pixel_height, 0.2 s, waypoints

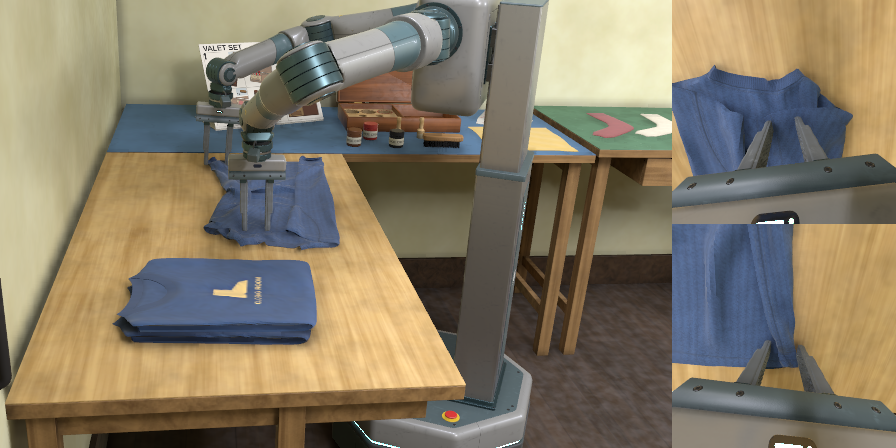R -312 690 2184, -6 100 -1, -99 -7 -14, 48. L -152 692 1711, 0 100 -1, -99 0 -14, 41. Base. Camera 710, 2 37 93, 100 -5 0

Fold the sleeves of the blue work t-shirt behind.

R216160021500500500493 L255224017501501500495 B500500500
